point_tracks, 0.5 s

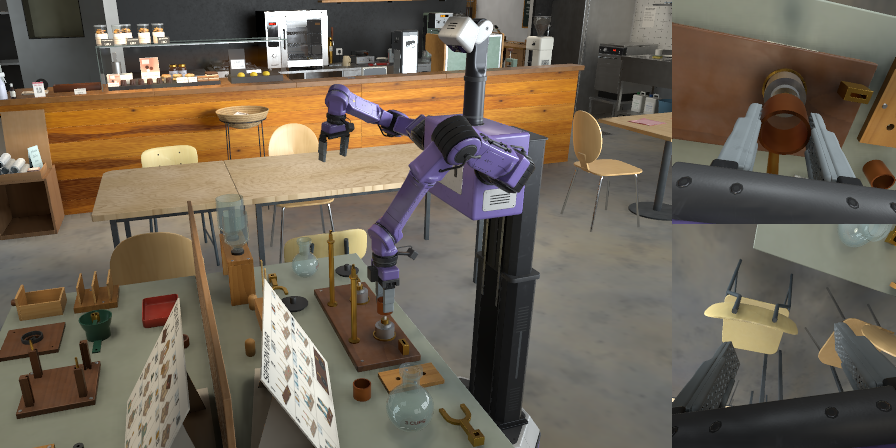R -11 -247 2116, -8 89 45, -72 26 -65, 94. L 135 220 1638, 2 93 36, 28 34 -90, 44. Base. Camera 917, -2 -93 -36
0: (334.7, 121.8, 2.062)
1: (343.1, 151.1, 2.153)
2: (320.2, 157.1, 2.079)
10: (384.0, 262.9, 1.595)
11: (387.9, 307.6, 1.609)
12: (379.8, 297.1, 1.666)
base: (0.000, 0.000, 0.000)

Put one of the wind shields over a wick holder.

0: (334.6, 121.8, 2.062)
1: (343.1, 151.1, 2.153)
2: (320.2, 157.1, 2.079)
10: (384.0, 270.7, 1.600)
11: (387.3, 314.3, 1.620)
12: (380.5, 305.2, 1.668)
